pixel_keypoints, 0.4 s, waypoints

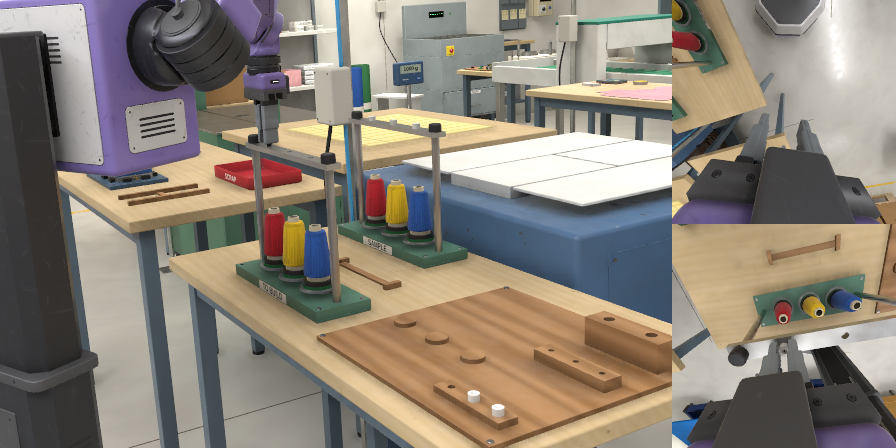R -131 -169 1700, 6 97 24, 48 19 -86, 14. L -463 -243 1754, 6 97 25, -100 6 2, 41. Base. Camera 534, -6 -97 -25

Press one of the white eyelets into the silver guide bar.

R428277501430369497435371504 L261226500 B500500500
